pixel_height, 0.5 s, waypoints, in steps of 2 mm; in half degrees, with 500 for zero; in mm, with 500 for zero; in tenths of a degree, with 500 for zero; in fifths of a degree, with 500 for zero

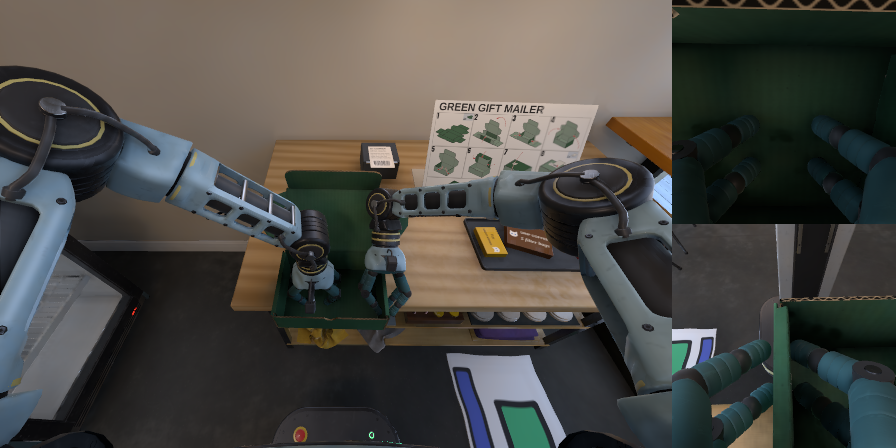R 101 539 219, -2 70 -72, -100 0 4, 11, tips 19 -17 128, 19 11 128, -19 16 128, -19 -12 128. L -46 563 261, -1 100 0, -100 -1 2, 37, tips 19 28 130, 19 -26 130, -19 -26 130, -19 27 130. Base. Head 0 50. Camera 1380, 0 77 64, 100 0 0

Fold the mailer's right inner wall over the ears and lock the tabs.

R382305420498500500489t500505500i500489497m500496499r500508498 L315292408500500500505t500501501i500497501m500497501r500502501 B500500500 E500500
